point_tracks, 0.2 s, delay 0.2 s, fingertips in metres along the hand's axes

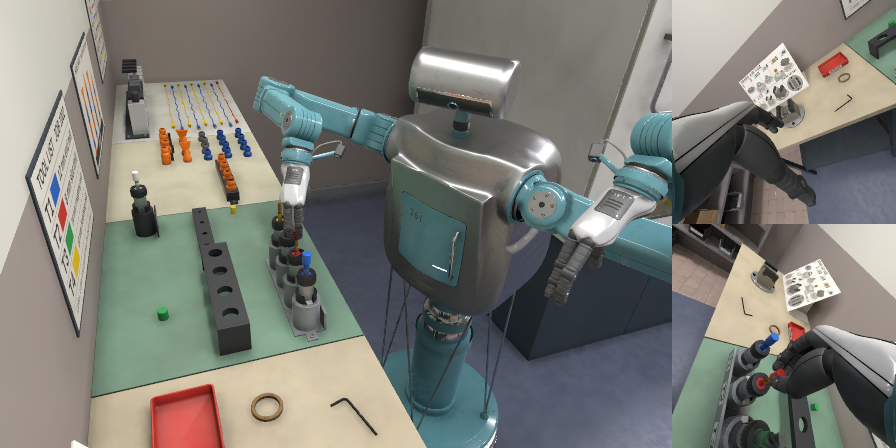R -83 13 1038, -4 85 52, -18 51 -84, 6, tips 16 36 124, 24 57 125, 7 58 125. L 349 76 711, -4 85 52, 77 -31 55, 96, tips 15 12 123, 21 -106 124, 4 -106 125. Base. Camera 1604, 4 -85 -52
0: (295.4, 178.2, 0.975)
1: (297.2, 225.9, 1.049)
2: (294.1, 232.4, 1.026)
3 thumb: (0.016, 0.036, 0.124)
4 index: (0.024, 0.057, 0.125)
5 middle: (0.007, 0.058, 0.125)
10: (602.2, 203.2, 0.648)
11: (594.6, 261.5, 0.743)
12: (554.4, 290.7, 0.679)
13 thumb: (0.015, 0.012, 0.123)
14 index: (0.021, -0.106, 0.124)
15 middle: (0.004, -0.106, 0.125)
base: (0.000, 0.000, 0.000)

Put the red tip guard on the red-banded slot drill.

0: (295.6, 179.5, 0.976)
1: (297.0, 227.8, 1.047)
2: (294.6, 232.7, 1.031)
3 thumb: (0.016, 0.044, 0.121)
4 index: (0.023, 0.054, 0.123)
5 middle: (0.006, 0.054, 0.123)
10: (602.2, 203.2, 0.648)
11: (594.7, 261.4, 0.743)
12: (554.5, 290.7, 0.679)
